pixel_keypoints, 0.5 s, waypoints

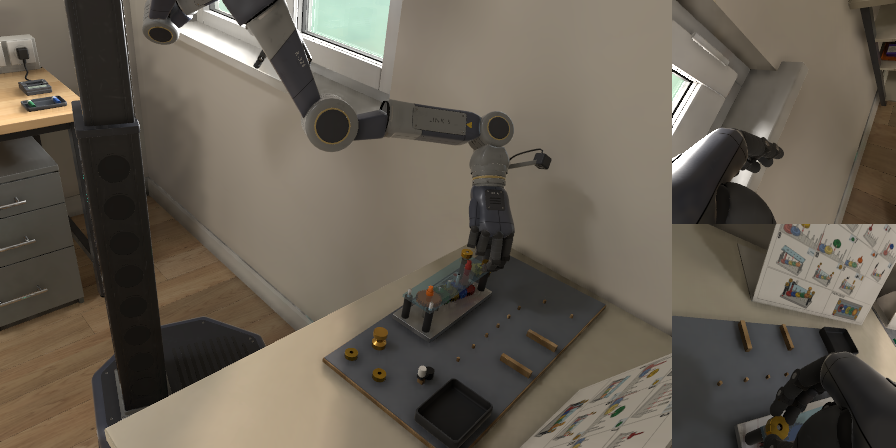R 285 68 1040, -8 85 52, 3 53 -85, 15, tips 16 32 123, 23 62 124, 6 62 124, -10 40 62, -21 40 56. L -139 -389 1405, -25 83 50, -97 -18 -19, 96, tips 15 12 123, 21 -106 124, 4 -106 125, -13 -107 122, -28 -104 102. Base. Camera 671, 8 -85 -53

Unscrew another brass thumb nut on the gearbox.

R667468497646550487656555508t500511497i500496499m500495498r500501495l500500498 L454197499 B500500500
